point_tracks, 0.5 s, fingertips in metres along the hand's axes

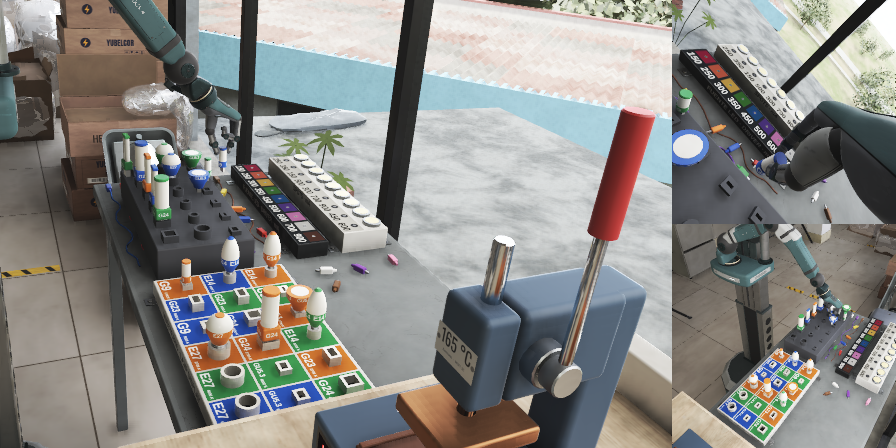R -272 -182 1641, -9 90 42, 82 -18 55, 5, tips 15 31 124, 16 59 125, 7 44 66. Base. Camera 787, 10 -90 -42
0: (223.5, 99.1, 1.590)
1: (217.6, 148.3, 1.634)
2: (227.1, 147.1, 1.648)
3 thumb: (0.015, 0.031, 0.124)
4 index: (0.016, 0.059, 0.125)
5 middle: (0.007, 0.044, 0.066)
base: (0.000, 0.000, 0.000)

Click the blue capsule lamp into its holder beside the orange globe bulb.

0: (203.7, 86.2, 1.512)
1: (198.9, 138.0, 1.557)
2: (207.1, 137.3, 1.568)
3 thumb: (0.016, 0.043, 0.121)
4 index: (0.018, 0.048, 0.121)
5 middle: (0.007, 0.044, 0.063)
